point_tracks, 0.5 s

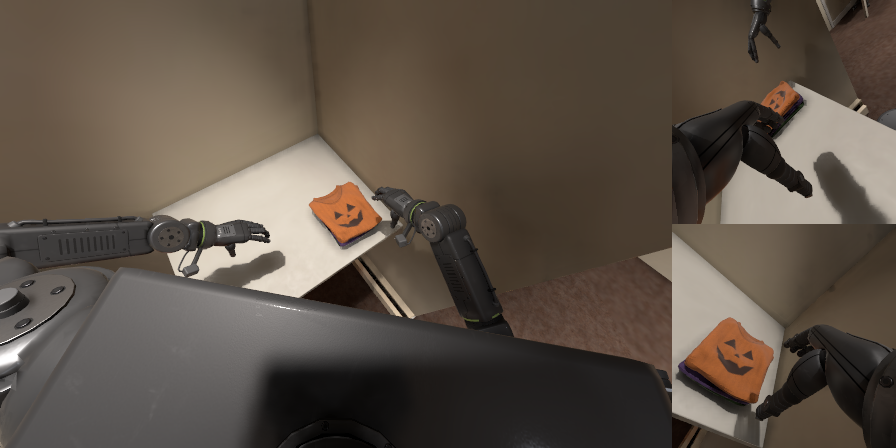R 138 -38 645, -13 24 96, -49 -86 15, 81, tips 13 -10 103, 18 88 105, 3 90 105, -11 90 102, -23 88 86. L -236 62 616, 8 42 91, -90 41 -11, 81, tips 12 11 103, 18 -89 104, 3 -90 105, -10 -90 102, -24 -88 86. Base. Camera 770, 0 -45 -89
0: (400.0, 194.9, 0.529)
1: (392.1, 224.9, 0.637)
2: (374.0, 195.1, 0.652)
3: (0.013, -0.010, 0.103)
4: (0.018, 0.088, 0.105)
5: (0.003, 0.090, 0.105)
6: (-0.011, 0.090, 0.102)
7: (-0.023, 0.088, 0.086)
10: (226.7, 228.4, 0.508)
11: (231.9, 253.5, 0.611)
12: (266.5, 237.9, 0.622)
13: (0.012, 0.011, 0.103)
14: (0.018, -0.089, 0.104)
15: (0.003, -0.090, 0.105)
16: (-0.010, -0.090, 0.102)
17: (-0.024, -0.088, 0.086)
base: (0.000, 0.000, 0.000)

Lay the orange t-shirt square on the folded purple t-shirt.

0: (400.8, 195.0, 0.530)
1: (392.8, 225.0, 0.638)
2: (374.7, 195.2, 0.653)
3: (0.013, -0.011, 0.104)
4: (0.018, 0.090, 0.105)
6: (-0.011, 0.090, 0.103)
10: (227.2, 228.7, 0.508)
11: (232.4, 253.7, 0.611)
12: (267.0, 238.1, 0.622)
13: (0.012, 0.010, 0.104)
15: (0.003, -0.089, 0.105)
